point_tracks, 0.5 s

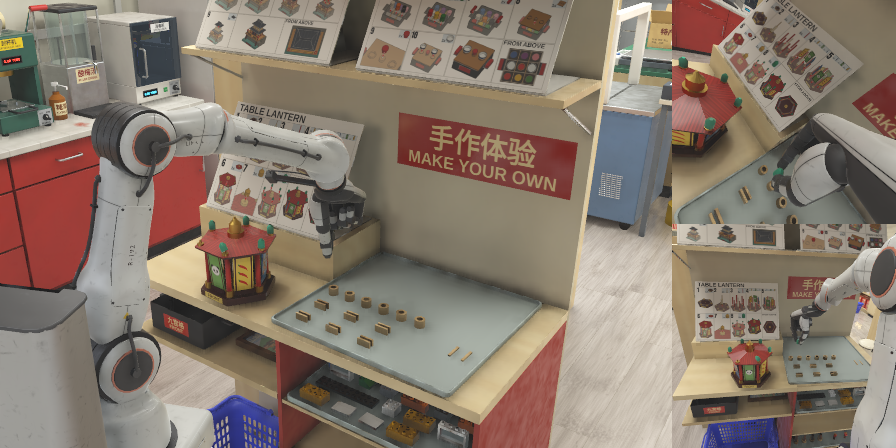R -17 50 1602, 1 91 40, 18 -40 90, 1, tips 21 51 176, 23 83 178, 10 64 89, -14 61 79, -31 59 72. Base. Camera 831, 0 -92 -39
0: (326.9, 195.4, 1.554)
1: (326.6, 247.2, 1.593)
2: (328.4, 243.2, 1.612)
3: (0.021, 0.051, 0.176)
4: (0.023, 0.083, 0.178)
5: (0.010, 0.064, 0.089)
6: (-0.014, 0.061, 0.079)
7: (-0.031, 0.059, 0.072)
base: (0.000, 0.000, 0.000)

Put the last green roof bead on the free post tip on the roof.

0: (273.0, 176.7, 1.560)
1: (274.5, 228.6, 1.600)
2: (275.1, 224.8, 1.618)
3: (0.024, 0.063, 0.173)
4: (0.024, 0.071, 0.174)
7: (-0.030, 0.059, 0.072)
base: (0.000, 0.000, 0.001)
